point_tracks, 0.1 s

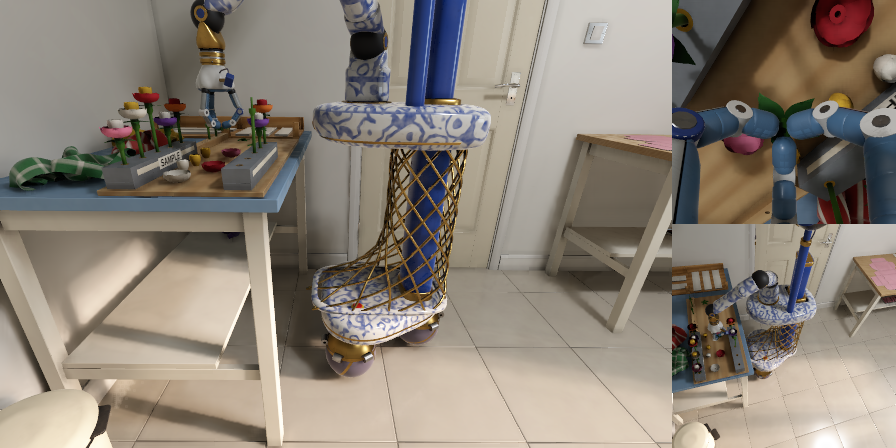R -304 -252 863, -2 92 38, -99 4 -16, 10, tips 0 -13 133, 10 5 133, -12 7 133. Base. Camera 1015, 1 -92 -39
0: (213.6, 77.0, 0.817)
1: (225.0, 127.0, 0.865)
2: (213.2, 126.9, 0.860)
3: (0.000, -0.013, 0.133)
4: (0.010, 0.005, 0.133)
5: (-0.012, 0.007, 0.133)
base: (0.000, 0.000, 0.000)

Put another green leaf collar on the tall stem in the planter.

0: (218.1, 57.5, 0.787)
1: (228.0, 110.3, 0.834)
2: (220.1, 110.2, 0.834)
3: (0.000, -0.009, 0.131)
4: (0.007, 0.004, 0.130)
5: (-0.006, 0.003, 0.129)
